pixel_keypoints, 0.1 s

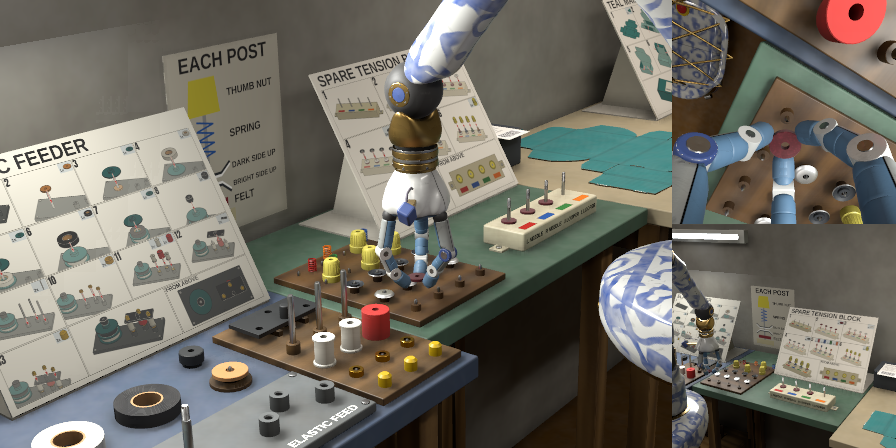R 110 68 1400, 5 95 32, -75 -18 64, 20, tips 0 -18 146, 16 9 147, -15 8 146. Base. Camera 582, -4 -95 -32

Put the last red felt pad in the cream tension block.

R587412510597542513582537506t500503498i493497497m506498498 B500500500
